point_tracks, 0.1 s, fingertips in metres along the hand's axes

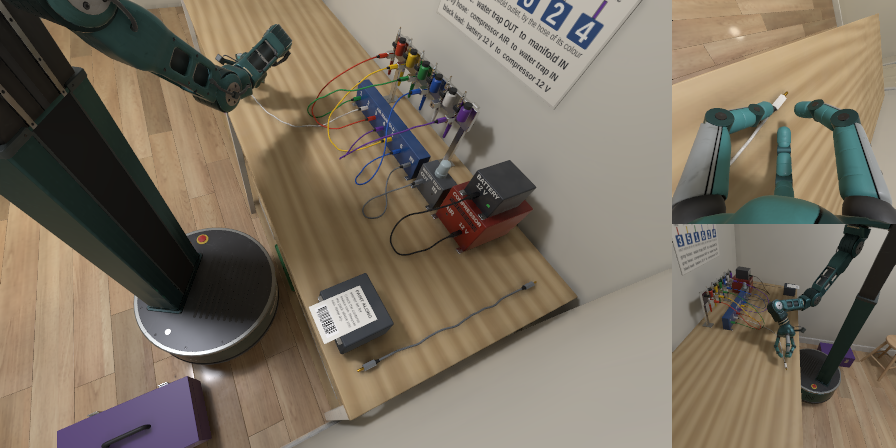R -313 -494 1031, -48 -21 85, 57 -81 12, 30, tips 0 -24 152, 20 12 152, -20 12 152. Base. Camera 1432, 9 -54 -84
0: (250.8, 68.5, 0.929)
1: (237.4, 81.9, 1.028)
2: (246.5, 70.6, 1.034)
3 thumb: (0.000, -0.024, 0.152)
4 index: (0.020, 0.012, 0.152)
5 middle: (-0.020, 0.012, 0.152)
base: (0.000, 0.000, 0.000)

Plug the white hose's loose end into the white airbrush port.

0: (248.7, 70.4, 0.952)
1: (236.9, 82.2, 1.052)
2: (244.4, 73.2, 1.057)
3 thumb: (0.000, -0.023, 0.152)
4 index: (0.019, 0.011, 0.152)
5 middle: (-0.019, 0.011, 0.152)
